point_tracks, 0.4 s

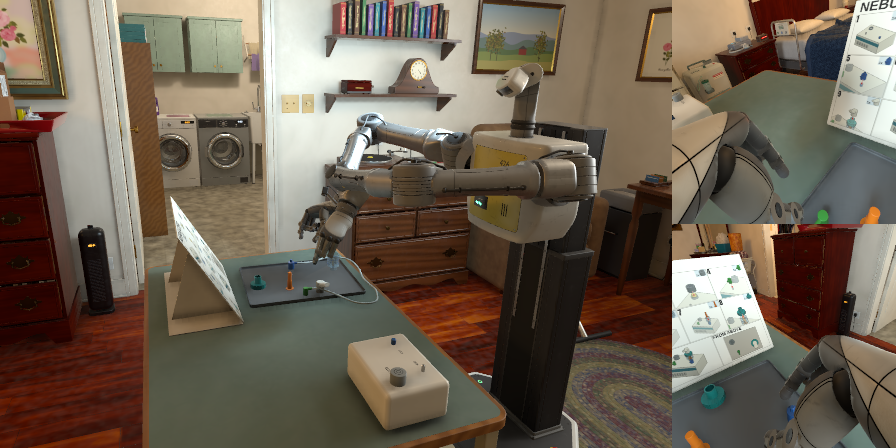R -92 42 1578, -33 91 -24, -85 -18 50, 22, tips 14 24 134, 16 77 135, 7 47 80, -11 44 71. L -54 97 1405, -39 85 35, 18 -30 94, 17, tips 15 -27 134, 16 -74 135, 7 -47 81, -11 -43 71. Base. Camera 658, 2 -95 -31
0: (319.7, 203.1, 1.607)
1: (312.5, 236.8, 1.568)
2: (302.3, 234.4, 1.588)
3: (0.014, 0.024, 0.134)
4: (0.016, 0.077, 0.135)
5: (0.007, 0.047, 0.080)
6: (-0.011, 0.044, 0.071)
10: (332.6, 221.3, 1.364)
11: (318.2, 253.7, 1.423)
12: (315.4, 258.2, 1.388)
13: (0.015, -0.027, 0.134)
14: (0.016, -0.074, 0.135)
15: (0.007, -0.047, 0.081)
16: (-0.011, -0.043, 0.071)
base: (0.000, 0.000, 0.000)

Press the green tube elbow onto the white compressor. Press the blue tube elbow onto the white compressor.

0: (313.4, 202.6, 1.674)
1: (305.3, 234.9, 1.637)
2: (296.1, 232.5, 1.660)
4: (0.016, 0.077, 0.136)
5: (0.006, 0.047, 0.080)
6: (-0.011, 0.043, 0.072)
10: (330.0, 228.5, 1.374)
11: (316.1, 260.5, 1.433)
12: (313.3, 265.1, 1.398)
13: (0.014, -0.027, 0.134)
15: (0.007, -0.046, 0.080)
